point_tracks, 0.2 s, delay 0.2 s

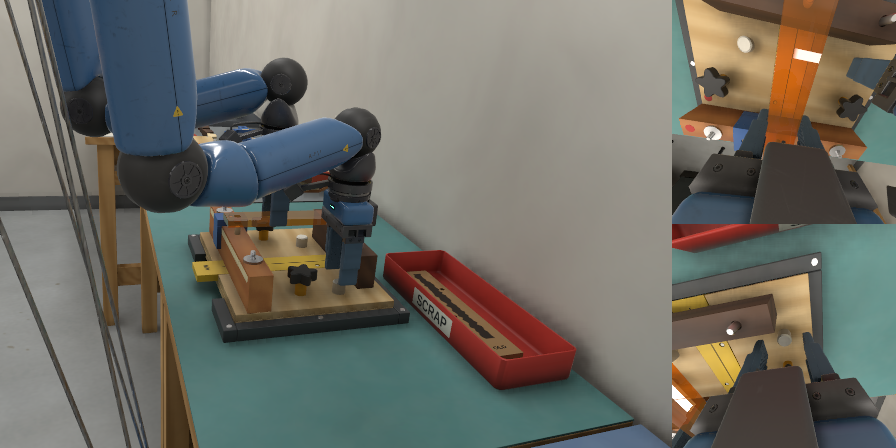R 8 73 946, -10 94 33, 36 34 -87, 52. L -106 -17 1006, -10 94 33, 35 35 -87, 43. Base. Camera 1326, 10 -94 -33
0: (347.4, 197.8, 0.907)
1: (331.9, 259.5, 0.978)
2: (348.0, 277.8, 0.915)
10: (278.3, 144.5, 0.966)
11: (278.3, 219.2, 0.979)
12: (268.6, 206.9, 1.034)
base: (0.000, 0.000, 0.000)

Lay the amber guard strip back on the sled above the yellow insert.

0: (346.9, 207.7, 0.912)
1: (331.5, 268.4, 0.983)
2: (347.6, 287.2, 0.920)
10: (277.9, 147.6, 0.968)
11: (276.9, 220.7, 0.987)
12: (269.3, 210.9, 1.030)
